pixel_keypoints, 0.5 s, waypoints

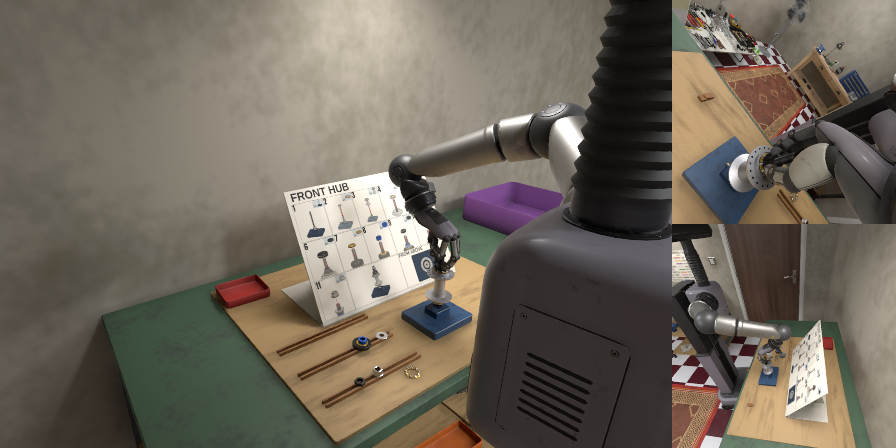R 218 78 873, 1 93 36, 65 27 -71, 12, tips 16 26 104, 21 51 106, 5 51 105, -8 36 47. Base. Camera 549, -1 -93 -37

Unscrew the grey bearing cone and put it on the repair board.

R609473499605548509602562490t498494500i499510499m500507499r500499504 B500500500
